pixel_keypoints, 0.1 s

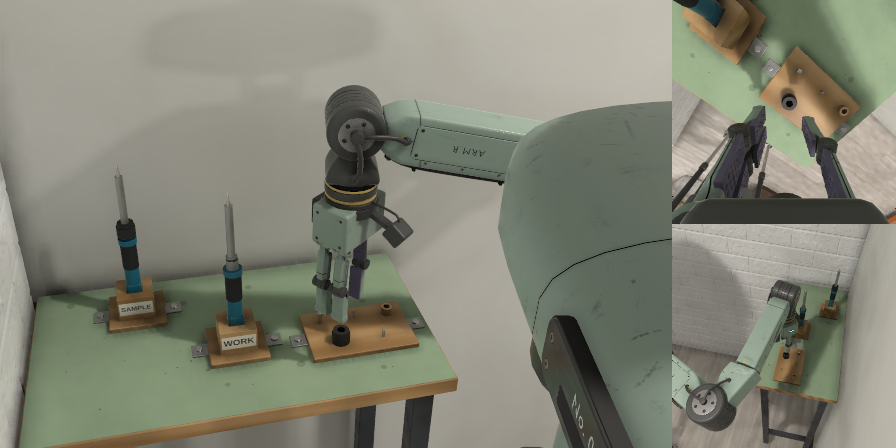R 11 93 996, -4 85 53, 59 -40 70, 42. Base. Camera 692, 2 -85 -52

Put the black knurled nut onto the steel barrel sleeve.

R515503515499636513526603513 B500500500
